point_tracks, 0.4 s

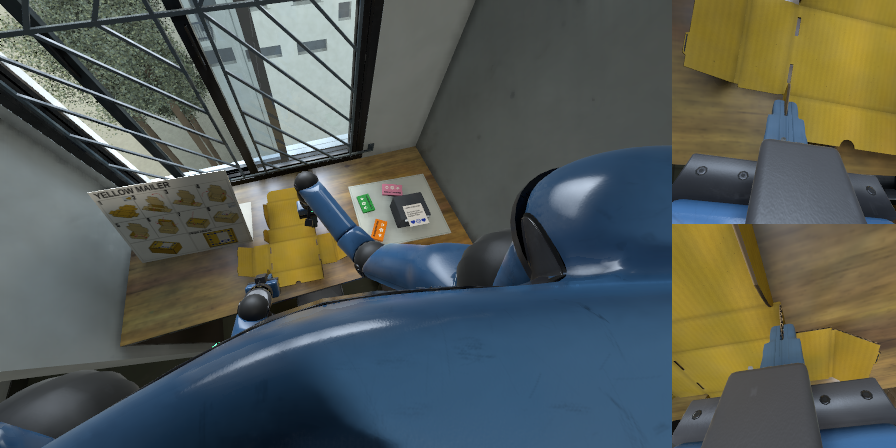R -87 -4 910, 3 55 83, 98 -18 9, 2. L -236 194 813, -11 -11 99, 98 -18 9, 2. Base. Camera 864, 0 -45 -89
0: (309.3, 202.9, 0.810)
1: (310.2, 222.5, 0.909)
2: (315.7, 221.5, 0.911)
10: (261.1, 291.8, 0.694)
11: (271.1, 277.4, 0.814)
12: (264.9, 278.6, 0.812)
base: (0.000, 0.000, 0.000)

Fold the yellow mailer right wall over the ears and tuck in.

0: (311.9, 217.0, 0.779)
1: (310.8, 227.3, 0.893)
2: (316.6, 226.1, 0.895)
10: (258.4, 272.6, 0.699)
11: (270.5, 270.1, 0.818)
12: (264.0, 271.5, 0.816)
